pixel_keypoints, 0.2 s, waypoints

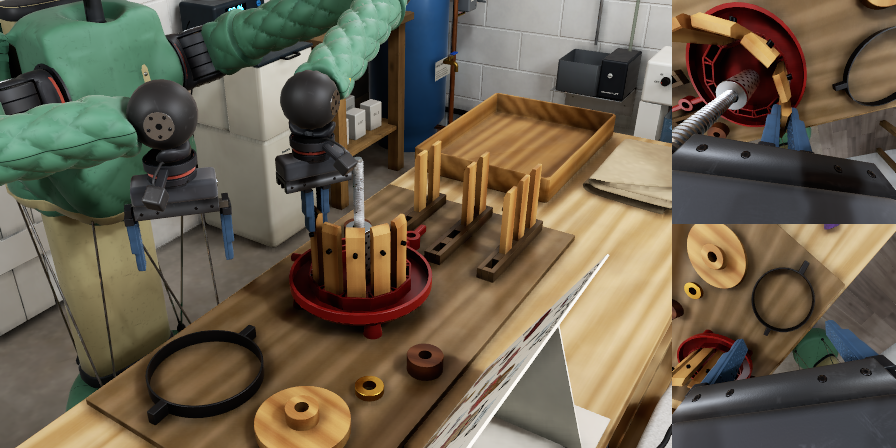R -211 43 1027, 4 87 49, -98 13 -15, 110. L -32 -4 1196, 3 87 49, -91 23 -34, 11. Camera 1629, -3 -87 -49

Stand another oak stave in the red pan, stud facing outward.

R336430500396535500303555500 L476404504474505506485501503
